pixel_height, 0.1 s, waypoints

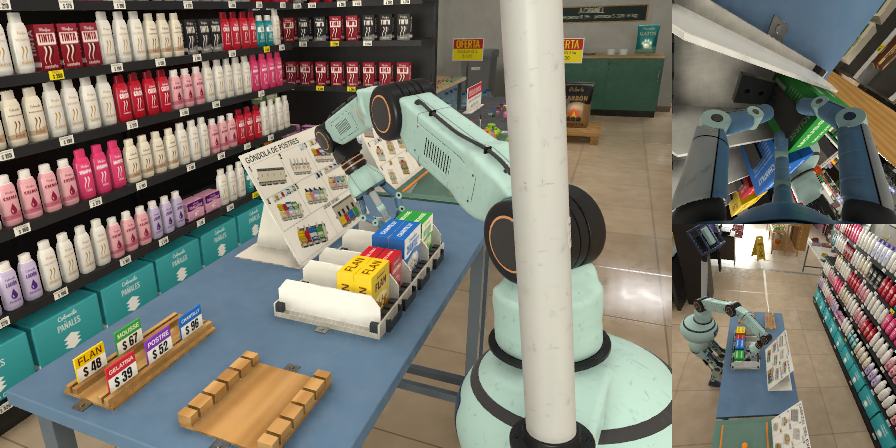R 117 472 1277, 51 82 -26, 72 -58 -38, 35, tips 0 -22 143, 26 10 145, -26 10 145. Base. Camera 565, -1 35 94, 100 3 0

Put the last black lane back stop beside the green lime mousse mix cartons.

R390223085500500500486t500500500i489498497m511498496 B500500500
